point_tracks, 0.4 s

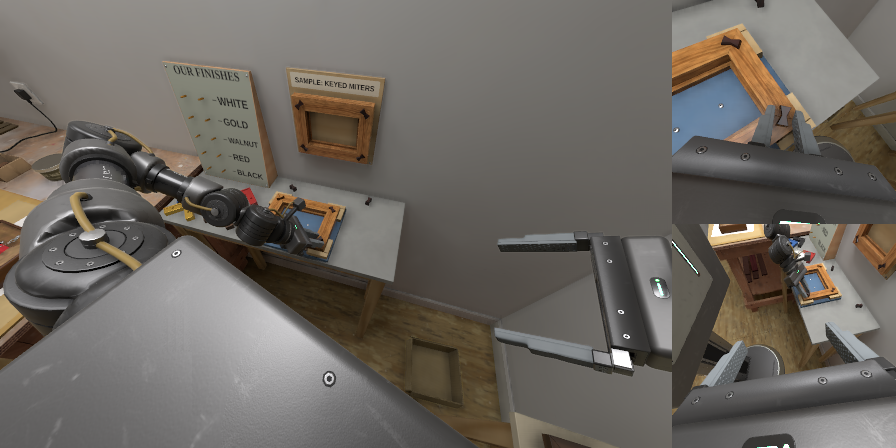R 216 78 279, -70 9 71, 37 -81 46, 110. L -57 47 674, 59 21 78, 47 69 -55, 26. Camera 610, 0 -62 -78
0: (681.2, 300.5, 0.194)
1: (507.8, 340.4, 0.249)
2: (508.6, 241.6, 0.309)
10: (285.5, 231.4, 0.581)
11: (319.2, 244.3, 0.662)
12: (312.7, 233.3, 0.687)

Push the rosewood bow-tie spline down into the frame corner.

0: (680.8, 300.3, 0.194)
1: (507.6, 340.2, 0.249)
2: (508.4, 241.5, 0.309)
10: (285.3, 226.6, 0.567)
11: (319.8, 240.3, 0.648)
12: (313.2, 229.2, 0.673)
